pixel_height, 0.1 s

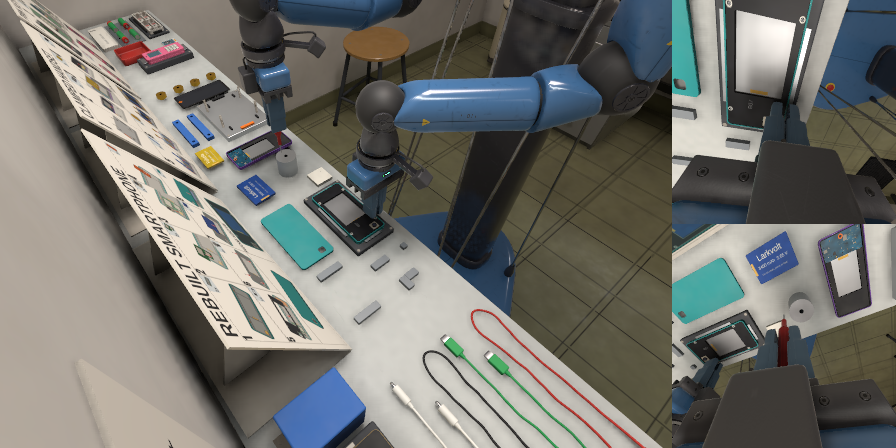R -123 447 609, 0 100 0, -43 0 90, 13. L 58 563 491, 0 100 0, 78 0 63, 6. Base. Camera 605, -2 78 63, 100 2 0

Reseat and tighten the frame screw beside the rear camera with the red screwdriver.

R275121158500500500487 L372207042500500500502 B500500500
